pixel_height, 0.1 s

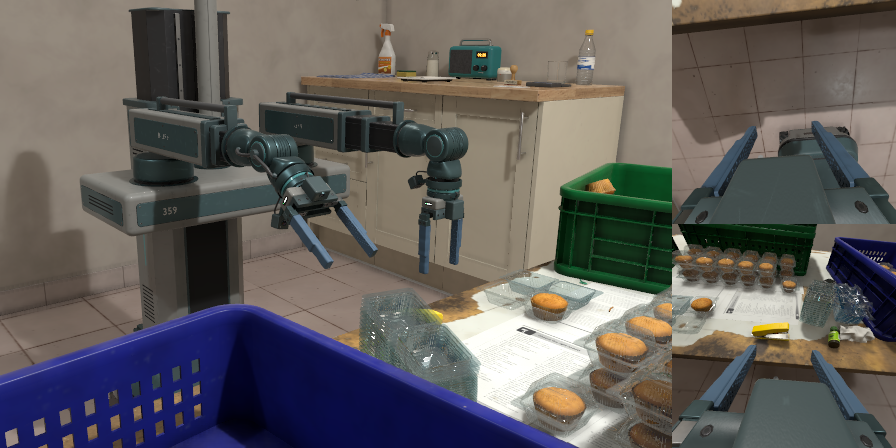R 22 298 927, 54 55 -64, -77 0 -64, 80. L 212 406 1209, 0 100 0, -77 0 -64, 80. Camera 404, 0 26 97, 100 -1 0

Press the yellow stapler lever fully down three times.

done
